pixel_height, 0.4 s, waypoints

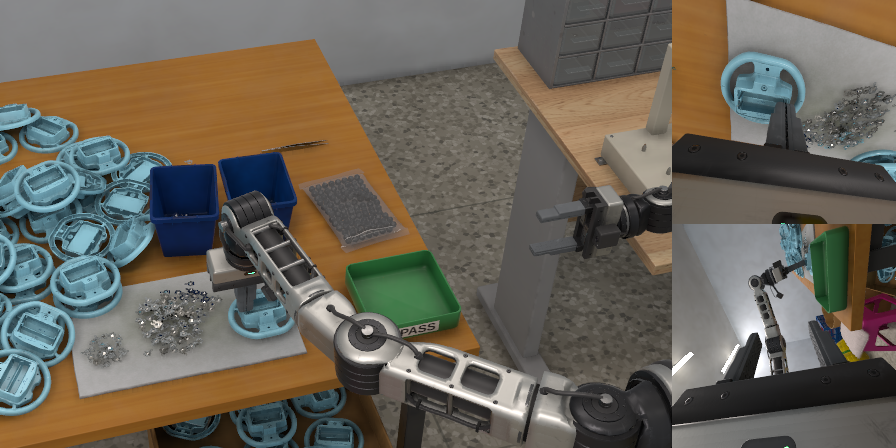R 362 1170 1305, -96 0 -29, 0 100 0, 60. L -101 1258 1225, -5 99 15, -95 0 -30, 1. Camera 1304, 2 66 75, 100 -3 0

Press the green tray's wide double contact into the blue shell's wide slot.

R541232134 L245301045497500509499
